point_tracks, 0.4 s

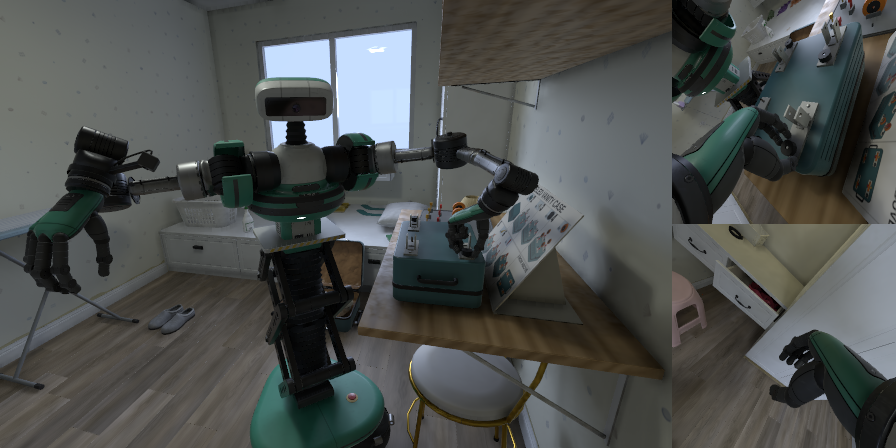R -396 84 513, 5 95 30, -17 30 -94, 42, tips 15 18 125, 21 75 125, 4 76 125, -12 76 122, -28 78 109. L 332 65 816, 2 95 30, 56 24 -80, 28, tips 17 -25 124, 24 -69 125, 4 -66 124, -10 -42 57, -22 -41 52. Base. Camera 1336, -4 -95 -30
0: (63.6, 202.8, 0.478)
1: (102.9, 267.5, 0.543)
2: (67.9, 285.4, 0.484)
3: (0.015, 0.018, 0.125)
4: (0.021, 0.075, 0.125)
5: (0.004, 0.076, 0.125)
6: (-0.012, 0.076, 0.122)
7: (-0.028, 0.078, 0.109)
10: (470.7, 202.7, 0.780)
11: (474.4, 251.7, 0.797)
12: (457.7, 246.0, 0.835)
13: (0.017, -0.025, 0.124)
14: (0.024, -0.069, 0.125)
15: (0.004, -0.066, 0.124)
16: (-0.010, -0.042, 0.057)
17: (-0.022, -0.041, 0.052)
base: (0.000, 0.000, 0.000)

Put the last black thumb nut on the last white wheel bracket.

0: (63.6, 202.8, 0.478)
1: (103.0, 267.5, 0.543)
2: (67.9, 285.3, 0.484)
3: (0.015, 0.019, 0.124)
10: (471.0, 199.9, 0.778)
11: (476.1, 249.5, 0.792)
12: (456.7, 243.0, 0.836)
13: (0.015, -0.021, 0.124)
14: (0.024, -0.072, 0.125)
15: (0.006, -0.072, 0.125)
16: (-0.010, -0.041, 0.063)
17: (-0.021, -0.040, 0.057)
